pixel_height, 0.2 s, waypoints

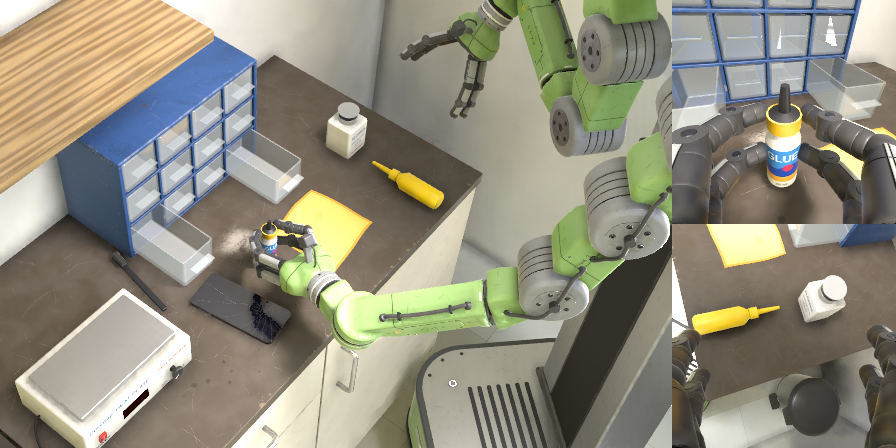R 264 1215 1367, -53 83 -19, -59 -20 78, 126, tips 18 -74 147, 18 74 147, -18 74 147, -18 -74 147. L -24 1321 1069, -57 21 79, 81 0 58, 23, tips 19 19 146, 18 -20 146, -18 -20 146, -18 19 146. Camera 1405, 5 77 64, 100 -7 0

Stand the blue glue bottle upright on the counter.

R435081190 L269241071500500500486t500474488i500536481m500536481r500465481
